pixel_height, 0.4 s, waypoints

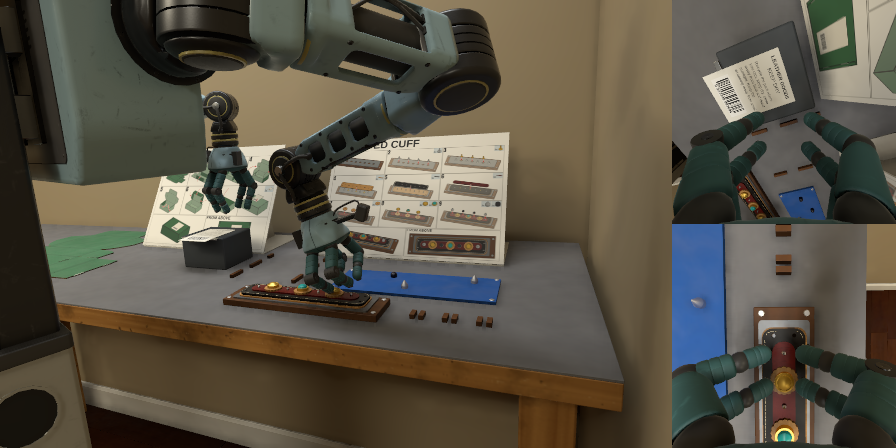R 2 259 709, 32 94 -14, -40 0 -92, 20, tips 19 -19 109, 19 18 109, -19 19 109, -19 -18 109. L -251 153 1034, 0 100 0, 69 0 73, 40, tips 19 28 131, 19 -28 131, -19 -28 131, -19 28 131. Base. Camera 293, -1 20 98, 100 6 0

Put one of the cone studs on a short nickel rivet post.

R346288037500500500505t500498500i500504500m500503500r500497500 L231204140500500500501t500500500i500500500m500500500r500500500 B500500500
